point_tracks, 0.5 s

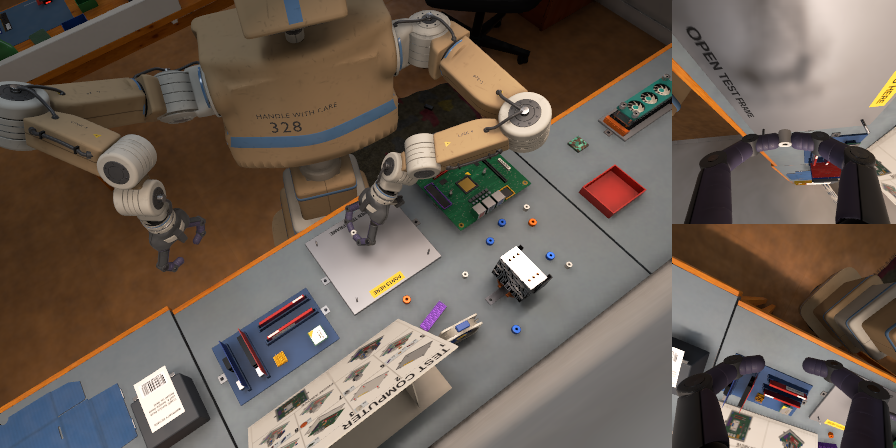R -324 63 987, 8 46 88, 53 -77 36, 38, tips 0 -28 130, 0 27 130. L 39 28 1119, -44 63 64, 44 77 -45, 8, tips 0 14 129, 0 -11 130. Base. Camera 1866, -8 -47 -88
0: (166.7, 226.7, 0.882)
1: (180.6, 261.9, 0.977)
2: (197.5, 241.1, 0.998)
3: (0.000, -0.028, 0.130)
4: (0.000, 0.027, 0.130)
10: (374.1, 202.9, 1.042)
11: (353.2, 238.7, 1.112)
12: (348.1, 229.9, 1.125)
13: (0.000, 0.014, 0.129)
14: (0.000, -0.011, 0.130)
base: (0.000, 0.000, 0.000)

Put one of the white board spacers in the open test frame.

0: (166.3, 226.8, 0.882)
1: (180.2, 262.1, 0.977)
2: (197.3, 241.1, 0.998)
4: (0.000, 0.027, 0.131)
10: (339.2, 208.2, 1.049)
11: (318.2, 239.9, 1.124)
12: (315.8, 233.3, 1.134)
13: (0.000, 0.010, 0.127)
14: (0.000, -0.004, 0.126)
